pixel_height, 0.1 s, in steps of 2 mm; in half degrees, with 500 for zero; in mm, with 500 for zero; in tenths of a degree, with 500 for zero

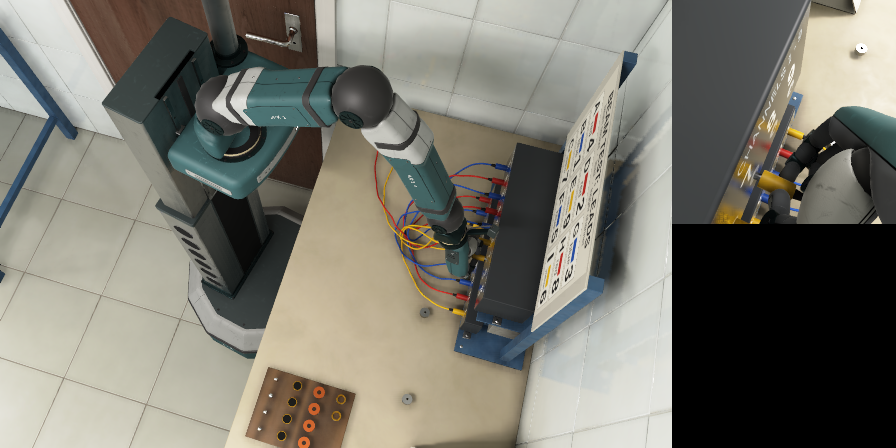R 314 1381 486, 59 71 39, -26 62 -74, 1, tips 18 35 106, 19 57 107, 7 44 67. Base. Camera 2420, 0 93 38, 100 1 0

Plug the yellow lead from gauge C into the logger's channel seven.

R476255520500500501499t502515492i503485491m500500497 B500500500
